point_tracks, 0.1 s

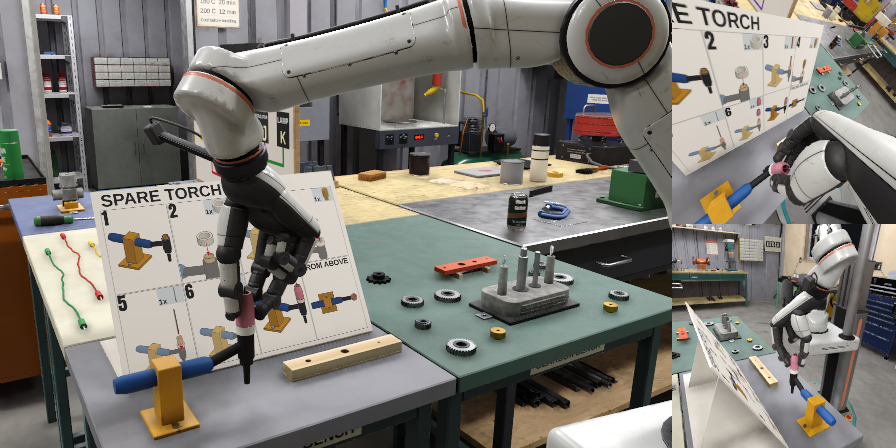R -121 107 833, -17 98 5, 52 5 85, 19, tips 22 45 177, 34 84 178, 9 86 178, -14 61 80, -31 59 72. Base. Camera 459, 1 -97 -25
0: (259.5, 214.9, 0.828)
1: (235.4, 303.5, 0.817)
2: (254.0, 301.8, 0.850)
3: (0.022, 0.045, 0.177)
4: (0.034, 0.084, 0.178)
5: (0.009, 0.086, 0.178)
6: (-0.014, 0.061, 0.080)
7: (-0.031, 0.059, 0.072)
base: (0.000, 0.000, 0.000)

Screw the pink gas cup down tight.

0: (265.5, 216.6, 0.820)
1: (237.7, 302.0, 0.827)
2: (253.7, 303.1, 0.840)
3: (0.022, 0.058, 0.173)
4: (0.033, 0.078, 0.176)
5: (0.009, 0.079, 0.175)
6: (-0.014, 0.061, 0.079)
7: (-0.030, 0.059, 0.073)
